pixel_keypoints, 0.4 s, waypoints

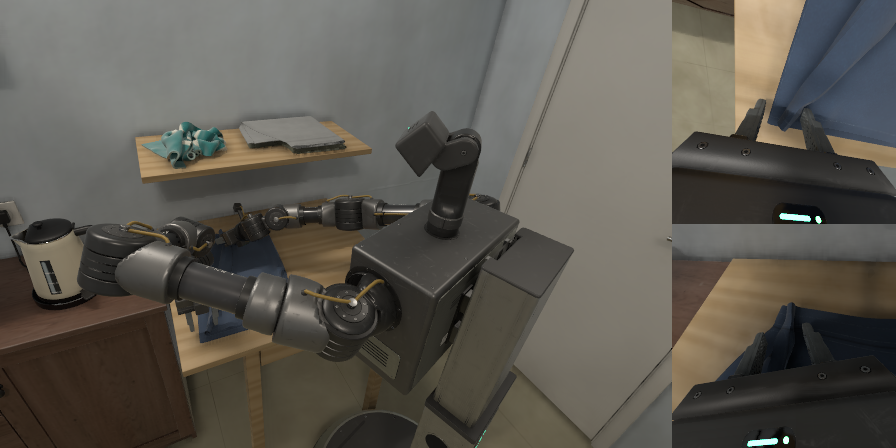R -399 49 1310, -69 18 70, 60 -39 69, 50. L -357 266 981, -7 84 54, 90 -18 40, 50. Base. Camera 1623, 7 -84 -54

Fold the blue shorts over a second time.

R392524458366538460383525461 L343592506363635506336646506
